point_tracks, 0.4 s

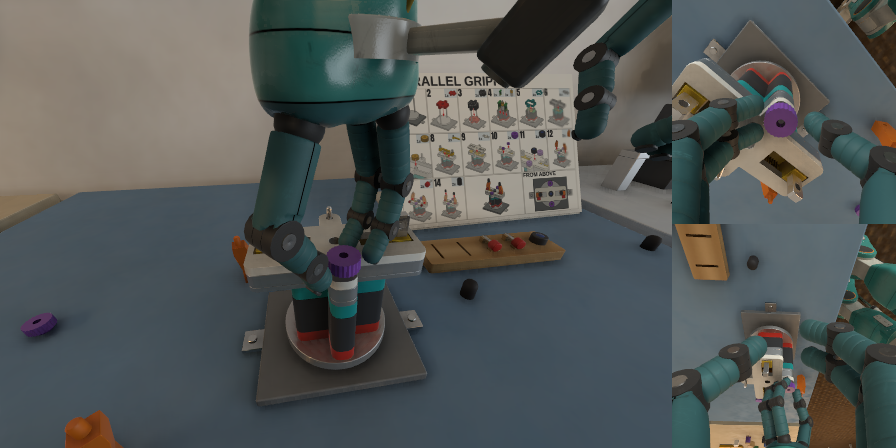R 209 -71 171, -31 84 44, 24 51 -82, 24, tips 0 -21 145, 12 20 147, -12 20 147. L 4 20 168, 0 86 51, -64 39 -66, 29, tips 0 24 145, 12 -23 147, -12 -23 146. Base. Head -9 30. Camera 249, 0 -86 -51
0: (833.6, -125.8, 0.118)
1: (593.4, 119.0, 0.189)
2: (671.6, 130.0, 0.153)
3: (0.000, -0.021, 0.145)
4: (0.012, 0.020, 0.147)
5: (-0.012, 0.020, 0.147)
10: (343.4, 35.9, 0.106)
11: (315.9, 270.9, 0.151)
12: (360.8, 237.0, 0.184)
13: (0.000, 0.024, 0.145)
14: (0.012, -0.023, 0.147)
15: (-0.012, -0.023, 0.146)
base: (0.000, 0.000, 0.000)
head: (-0.162, 0.532)

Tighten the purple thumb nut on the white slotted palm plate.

0: (834.7, -126.4, 0.118)
1: (593.7, 118.9, 0.189)
2: (672.3, 129.8, 0.152)
3: (0.000, -0.022, 0.145)
4: (0.012, 0.020, 0.146)
5: (-0.012, 0.019, 0.146)
10: (348.0, 36.5, 0.106)
11: (351.8, 277.5, 0.146)
12: (337.2, 233.9, 0.188)
head: (-0.160, 0.532)
